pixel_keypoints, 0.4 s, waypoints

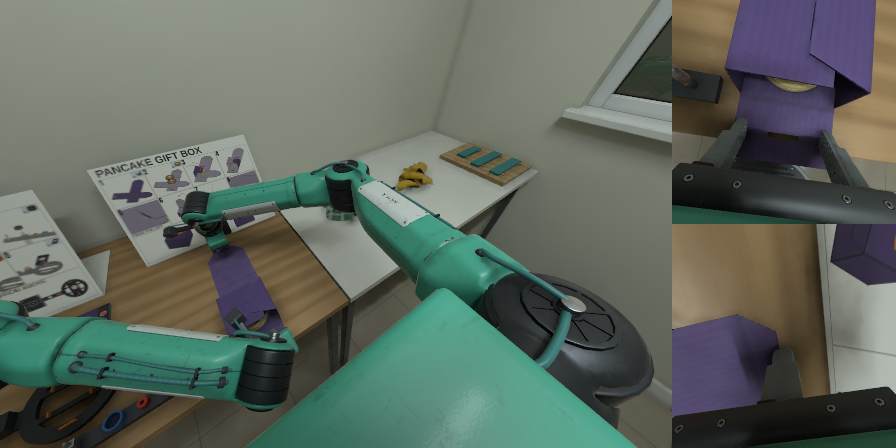R -372 72 729, -17 52 84, -55 -76 36, 0. L -160 281 509, -29 33 90, 82 -39 41, 80. Base. Camera 571, 0 -73 -69

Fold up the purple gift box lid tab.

R373497525388537502385528513 L429698515449665511409706513 B500500500
